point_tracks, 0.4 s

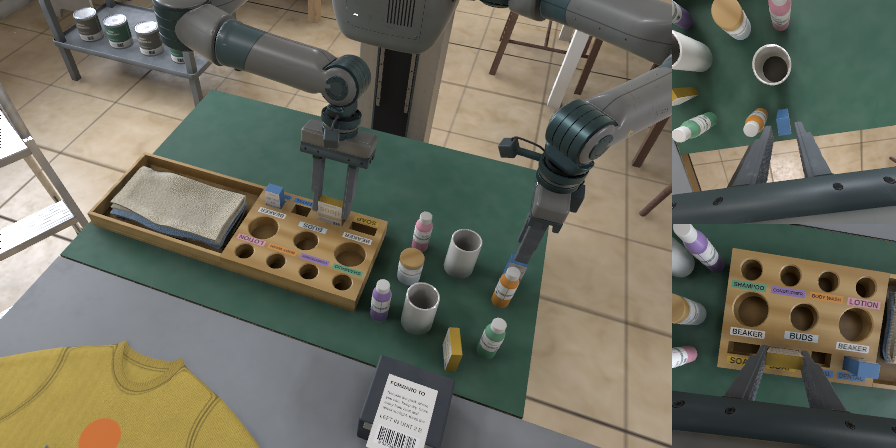R -9 -33 1010, -9 79 61, -94 -28 22, 49. L 334 41 914, -2 65 76, 35 -70 62, 34. Camera 1579, 2 -65 -76
0: (336.3, 152.8, 0.937)
1: (347.1, 211.1, 1.002)
2: (314.0, 201.4, 1.017)
10: (546.1, 199.4, 0.823)
11: (525.6, 235.1, 0.931)
12: (521.8, 257.3, 0.898)

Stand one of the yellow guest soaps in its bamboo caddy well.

0: (335.9, 158.8, 0.947)
1: (346.0, 215.8, 1.013)
2: (314.6, 206.6, 1.028)
